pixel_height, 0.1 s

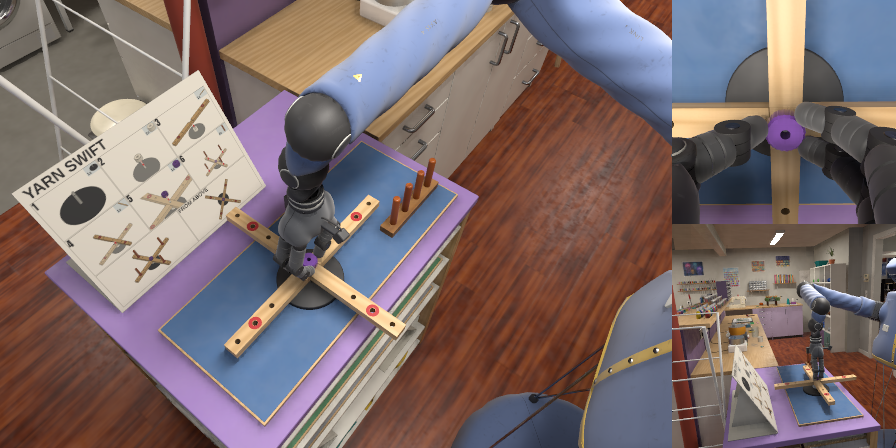R -48 812 505, 0 100 0, -67 -1 -74, 22, tips 0 -24 176, 15 18 177, -15 23 178. Camera 908, 0 81 59, 100 0 0

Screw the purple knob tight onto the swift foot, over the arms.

R309257095500546500485t500512496i500491497m500488496
